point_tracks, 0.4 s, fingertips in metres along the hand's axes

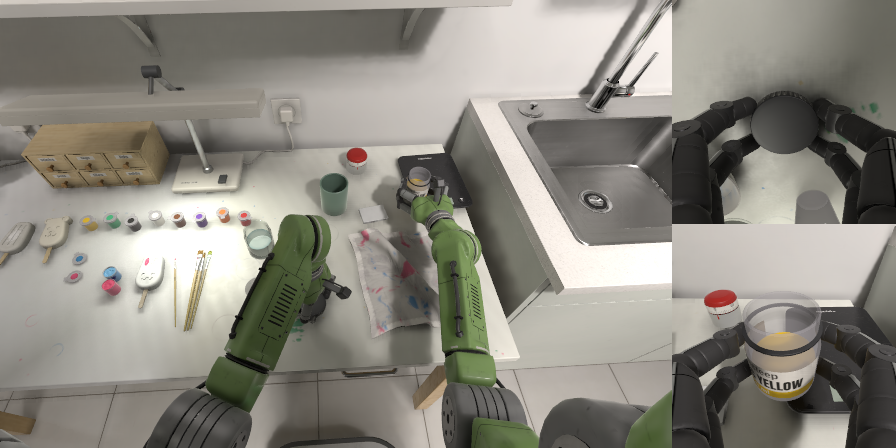R 208 -96 892, -12 -59 80, 99 -10 8, 51, tips 19 -34 146, 18 33 146, -18 33 146, -18 -34 146. L -54 176 780, 0 60 80, -49 70 -53, 46, tips 19 31 146, 18 -31 146, -18 -29 146, -18 30 146. Camera 1502, 0 -61 -80
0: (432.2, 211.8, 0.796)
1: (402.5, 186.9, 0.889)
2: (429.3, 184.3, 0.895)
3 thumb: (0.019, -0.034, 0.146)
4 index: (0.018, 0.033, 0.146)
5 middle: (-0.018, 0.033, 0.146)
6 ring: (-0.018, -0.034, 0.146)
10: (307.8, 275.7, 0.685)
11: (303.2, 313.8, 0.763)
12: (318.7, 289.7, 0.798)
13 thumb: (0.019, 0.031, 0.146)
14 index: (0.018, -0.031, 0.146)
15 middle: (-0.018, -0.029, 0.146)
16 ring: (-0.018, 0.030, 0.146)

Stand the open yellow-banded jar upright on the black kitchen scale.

0: (443.5, 193.3, 0.852)
1: (419.4, 170.9, 0.947)
2: (439.6, 169.8, 0.949)
3 thumb: (0.018, -0.009, 0.139)
4 index: (0.019, -0.002, 0.133)
5 middle: (-0.017, -0.003, 0.132)
6 ring: (-0.017, 0.002, 0.135)
10: (307.7, 275.4, 0.684)
11: (301.3, 316.7, 0.757)
12: (320.2, 287.2, 0.801)
13 thumb: (0.019, 0.041, 0.146)
14 index: (0.018, -0.041, 0.146)
15 middle: (-0.018, -0.040, 0.146)
16 ring: (-0.018, 0.040, 0.146)
